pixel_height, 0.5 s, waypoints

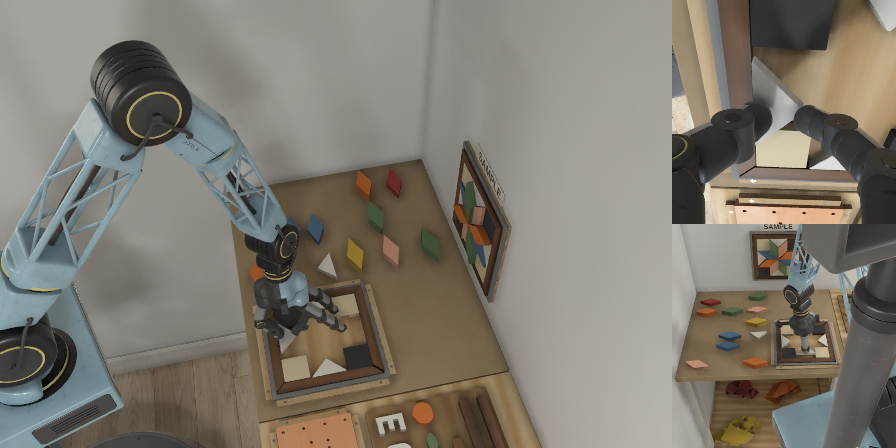R -156 1309 824, 3 99 -14, 98 0 20, 15, tips 0 -21 176, 30 111 167, 0 17 179, -30 117 164. Base. Camera 1376, -3 76 65, 100 4 0

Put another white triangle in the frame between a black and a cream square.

R287331057499501501485t500505499i500500500m500494498r500501500
